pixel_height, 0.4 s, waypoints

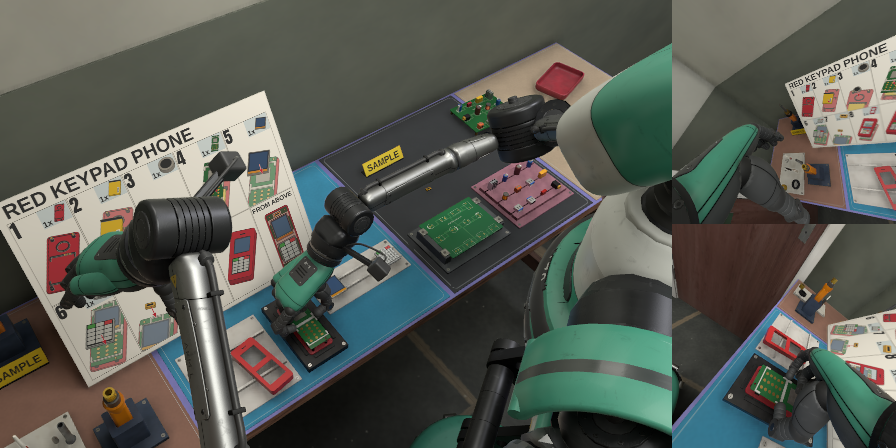R -37 933 581, 4 100 -3, -81 1 -58, 22, tips 16 21 107, 17 71 108, 6 45 63, -10 42 56, -22 42 51. L -209 607 407, 0 100 1, 91 0 -41, 96, tips 15 12 123, 21 -106 124, 4 -106 125, -13 -107 122, -28 -104 102. Base. Camera 956, 1 76 65, 100 -2 0

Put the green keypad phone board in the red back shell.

R305325017497502498485t500505498i501494498m500500500r499500501l500500500 L138299349 B500500500
